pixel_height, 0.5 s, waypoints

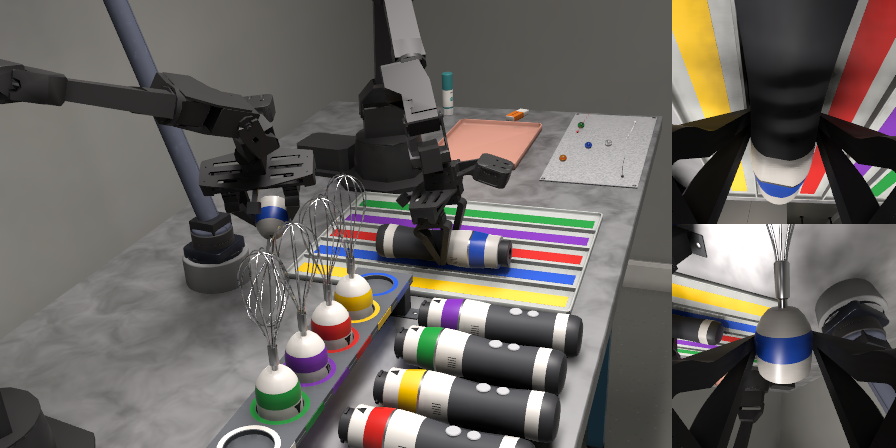R -127 461 1056, 7 87 49, -100 5 6, 47. L 121 561 1109, 14 99 -5, 38 -1 93, 48. Camera 588, -3 41 91, 100 8 0

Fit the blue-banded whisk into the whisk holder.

R270219121500502501496 L447250025500500499495
